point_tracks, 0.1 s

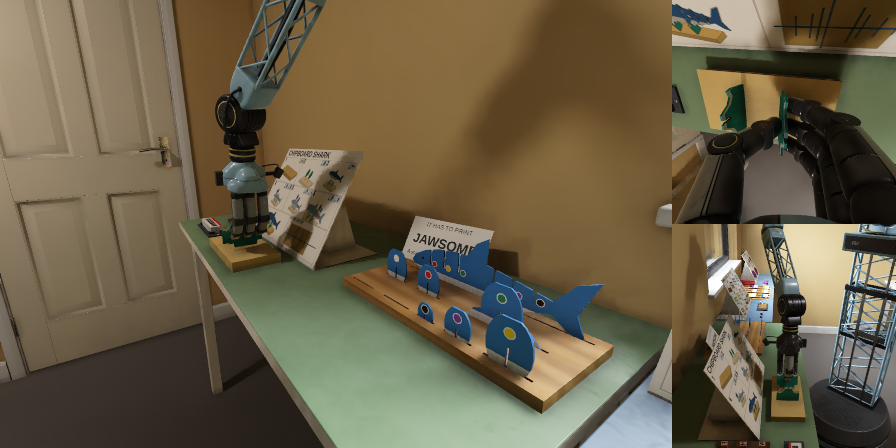R -228 12 838, -7 92 39, 53 36 -76, 0, tips 0 -13 175, 30 9 177, 0 7 178, -30 6 178. Camera 298, -2 -97 -25
0: (242.9, 181.8, 0.791)
1: (243.5, 226.3, 0.845)
2: (246.1, 229.3, 0.830)
3: (0.000, -0.013, 0.175)
4: (0.030, 0.009, 0.177)
5: (0.000, 0.007, 0.178)
6: (-0.030, 0.006, 0.178)

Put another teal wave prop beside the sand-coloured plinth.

0: (242.5, 183.1, 0.794)
1: (243.5, 227.9, 0.846)
2: (246.2, 230.7, 0.831)
3: (0.000, 0.005, 0.165)
4: (0.030, -0.002, 0.173)
5: (0.000, -0.003, 0.173)
6: (-0.030, -0.005, 0.173)
